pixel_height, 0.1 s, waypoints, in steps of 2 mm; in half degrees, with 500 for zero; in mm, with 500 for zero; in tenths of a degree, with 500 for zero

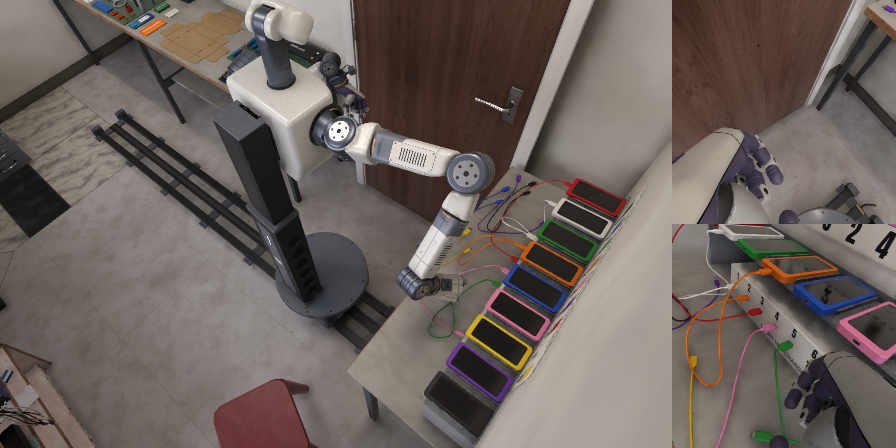R 212 1213 552, 4 93 38, 99 0 -10, 15, tips 17 25 107, 17 67 108, 6 43 74, -10 40 66, -21 38 59. L -43 1159 1223, -6 74 -67, -77 -47 -44, 14, tips 17 -26 106, 17 -67 108, 7 -43 74, -10 -40 66, -21 -39 60. Base. Camera 2104, -9 84 54, 99 10 0

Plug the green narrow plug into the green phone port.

R445291416499501501498t501502500i500499500m500500501r500499500l500500499 L355118473500500500501t500501501i500500500m500500500r500500500l501500499 B500500500
